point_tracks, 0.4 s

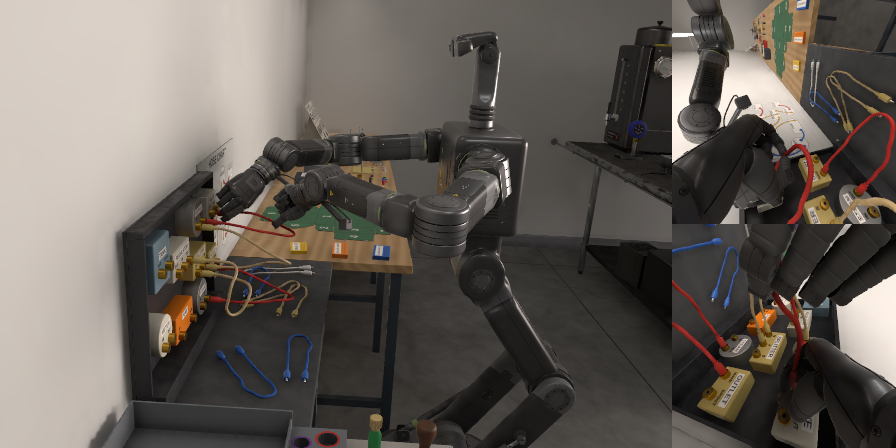R -278 -11 1459, -75 62 21, -3 29 -96, 0, tips 17 42 105, 20 50 108, 7 46 62, -10 43 56, -22 42 51. L -148 2 1440, -78 55 30, -16 29 -94, 0, tips 18 -37 106, 19 -52 108, 7 -45 63, -10 -43 56, -22 -42 51. Base. Camera 1513, 4 -95 -29
0: (256.0, 186.8, 1.434)
1: (220.7, 217.2, 1.469)
2: (218.9, 219.6, 1.450)
3: (0.017, 0.042, 0.105)
4: (0.020, 0.050, 0.108)
5: (0.007, 0.046, 0.062)
6: (-0.010, 0.043, 0.056)
7: (-0.022, 0.042, 0.051)
10: (311.5, 195.5, 1.404)
11: (271.5, 225.0, 1.431)
12: (273.7, 222.6, 1.450)
13: (0.018, -0.037, 0.106)
14: (0.019, -0.052, 0.108)
15: (0.007, -0.045, 0.063)
16: (-0.010, -0.043, 0.056)
17: (-0.022, -0.042, 0.051)
base: (0.000, 0.000, 0.000)

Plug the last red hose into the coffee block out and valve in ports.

0: (254.6, 187.3, 1.436)
1: (219.5, 217.8, 1.471)
2: (217.7, 220.2, 1.452)
3: (0.020, 0.056, 0.097)
4: (0.022, 0.036, 0.097)
5: (0.007, 0.045, 0.062)
7: (-0.021, 0.041, 0.051)
10: (311.2, 195.5, 1.404)
11: (271.3, 225.0, 1.431)
12: (273.5, 222.6, 1.450)
13: (0.020, -0.054, 0.097)
14: (0.023, -0.037, 0.098)
15: (0.007, -0.044, 0.064)
17: (-0.021, -0.041, 0.051)
